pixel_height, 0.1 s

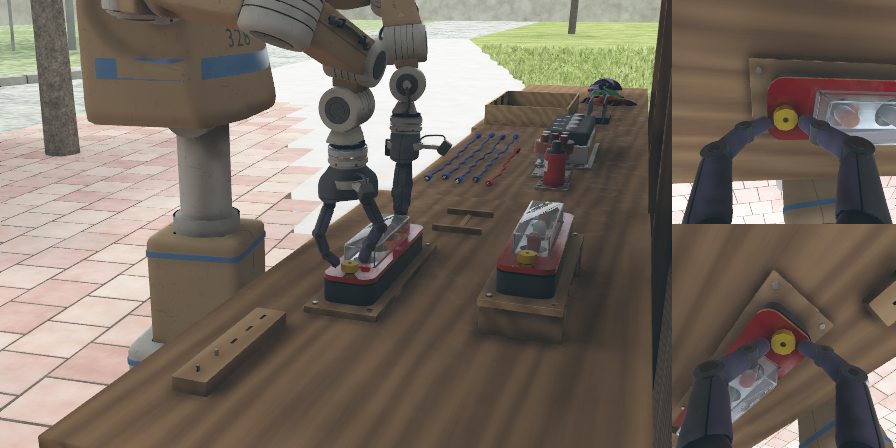R 20 390 1157, 2 100 5, -96 3 -29, 29, tips 0 -23 146, 0 23 147. L 124 389 1426, -3 100 -6, -28 -7 -96, 28, tips 0 23 146, 0 -21 146. Base. Camera 476, 0 28 96, 100 0 0

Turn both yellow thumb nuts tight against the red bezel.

R348254087501439496501t500499500i500501500 L400210085502439503502t500501500i500498501 B500500500
